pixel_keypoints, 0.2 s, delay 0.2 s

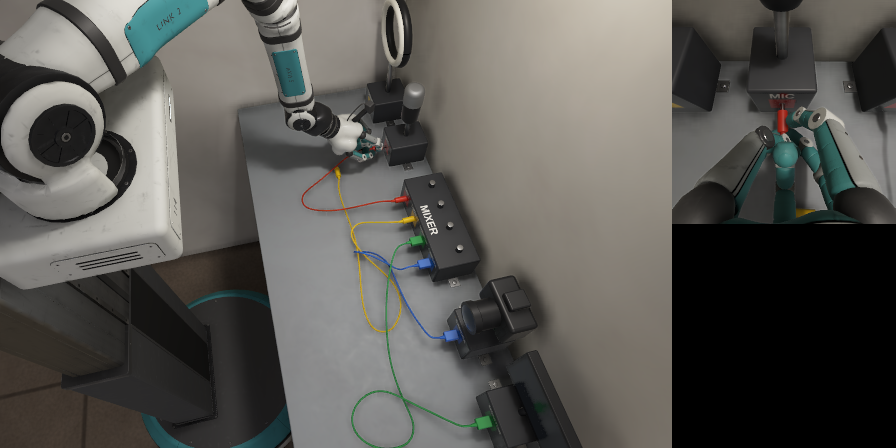R 95 -201 1142, 70 21 69, -41 90 15, 17, tips 0 17 124, 17 -6 146, 2 10 146, 13 -17 91, -13 2 148. Base. Camera 936, 0 -50 -87

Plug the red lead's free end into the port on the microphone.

R511356499546368496540391498t500502497i500500501m503477490r499500502l523491488 B500500500
